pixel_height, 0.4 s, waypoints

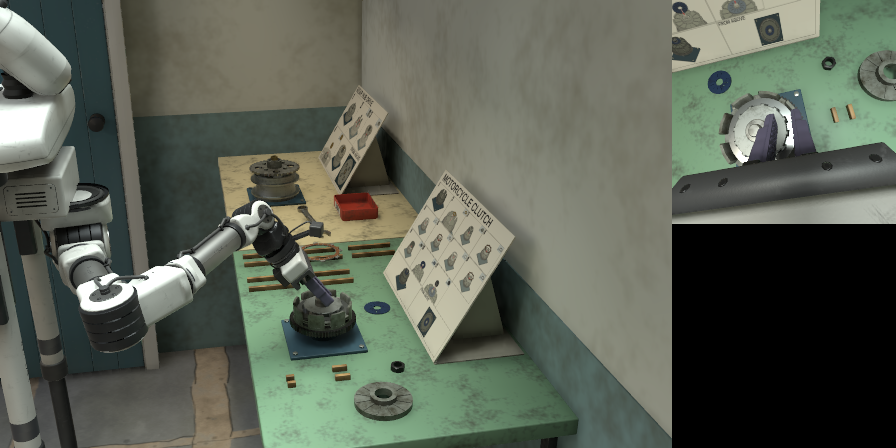R -27 730 1407, 61 79 8, 18 -3 -98, 19. Base. Camera 848, 0 38 93, 100 1 0

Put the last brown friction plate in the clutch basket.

R327268147501484501513 B500500500
